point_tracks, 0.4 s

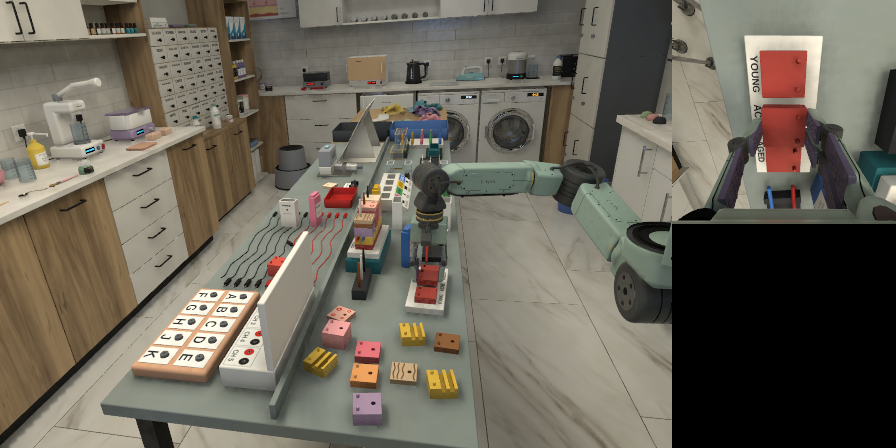R 231 123 1143, 6 92 39, -96 -6 27, 49. Base. Camera 631, -6 -92 -39
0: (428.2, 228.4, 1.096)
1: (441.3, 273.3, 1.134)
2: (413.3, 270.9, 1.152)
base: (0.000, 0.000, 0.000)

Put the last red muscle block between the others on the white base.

0: (428.3, 234.1, 1.101)
1: (439.5, 278.6, 1.139)
2: (415.5, 276.7, 1.155)
